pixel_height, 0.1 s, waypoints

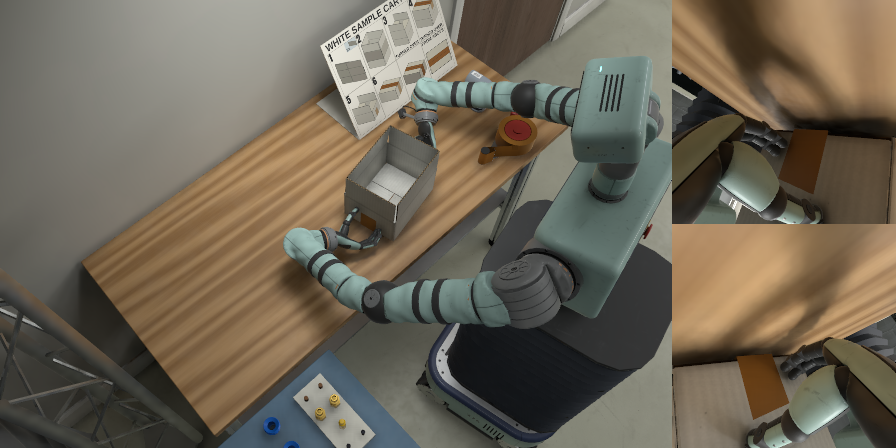R 163 1362 959, -58 0 -81, 66 58 -47, 66, tips 12 0 105, 18 79 105, 4 79 105. L 29 1356 773, 59 1 81, -65 -59 48, 66, tips 13 0 104, 18 -79 105, 4 -78 105. Base. Camera 1419, -3 87 49, 100 4 0

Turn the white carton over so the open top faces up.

R410165054499502501497t500500500i500499500m500498501 L367218057501499501501t500500500m500499502 B500500500
